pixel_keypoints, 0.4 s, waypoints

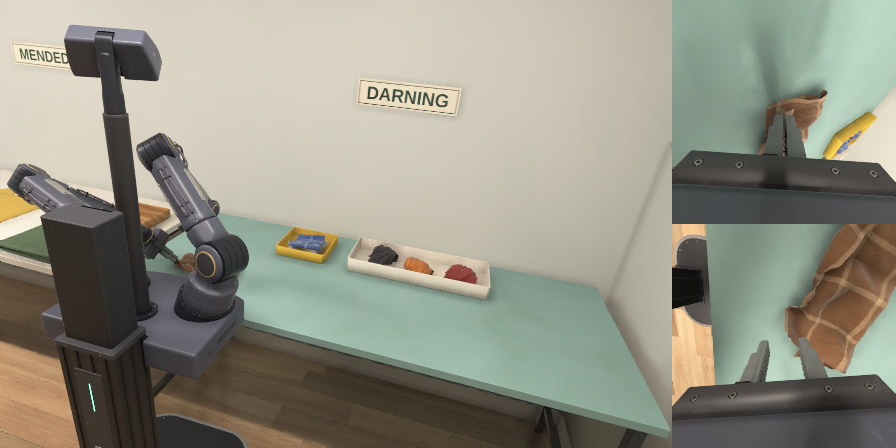R -458 152 1524, -8 92 39, 4 -39 92, 36. L -635 132 1653, 52 60 61, 36 -80 48, 2. Base. Camera 861, 8 -92 -40

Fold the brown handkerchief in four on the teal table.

R372519503370569503375558503 L314523500340543502335554498 B500500500
